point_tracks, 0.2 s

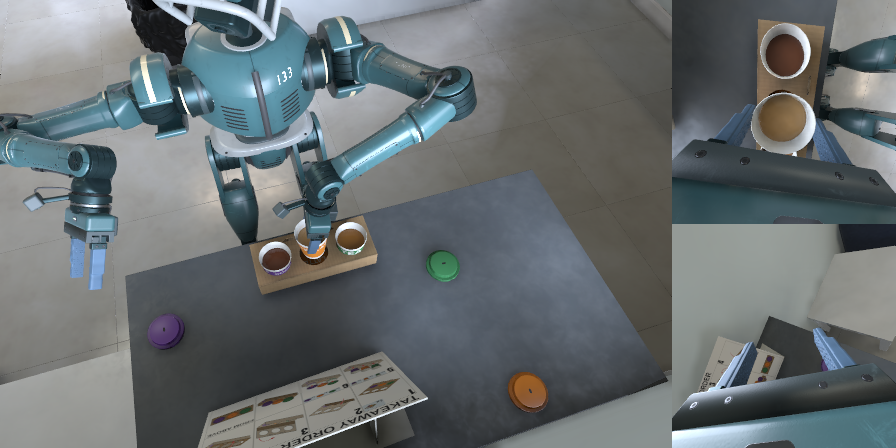R -458 96 810, -12 99 10, -74 -16 65, 80. L -61 22 1050, -18 52 84, -14 -86 50, 78. Base. Camera 1080, 0 -50 -87
0: (88.9, 210.5, 0.797)
1: (95.5, 282.2, 0.777)
2: (75.0, 269.3, 0.842)
10: (316.7, 204.2, 0.950)
11: (306.9, 214.7, 1.074)
12: (311.5, 250.5, 1.025)
base: (0.000, 0.000, 0.000)

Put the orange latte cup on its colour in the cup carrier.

0: (88.9, 210.4, 0.797)
1: (95.6, 282.1, 0.777)
2: (75.1, 269.2, 0.842)
10: (317.5, 213.0, 0.981)
11: (307.8, 222.6, 1.105)
12: (312.4, 257.1, 1.057)
